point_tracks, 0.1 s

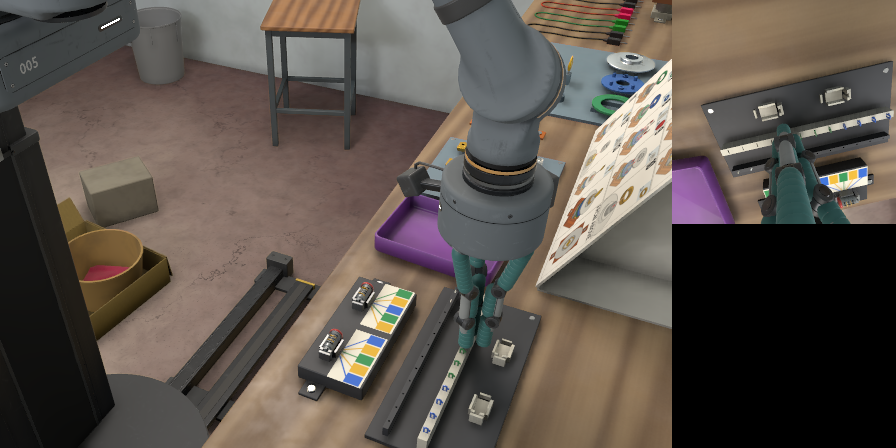R 148 116 770, 1 80 60, 8 59 -80, 7. Camera 1391, -1 -80 -60
0: (486.5, 243.2, 0.699)
1: (470.4, 322.6, 0.781)
2: (476.2, 340.3, 0.760)

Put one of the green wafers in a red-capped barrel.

0: (485.9, 244.2, 0.700)
1: (470.0, 322.8, 0.782)
2: (476.1, 341.7, 0.760)
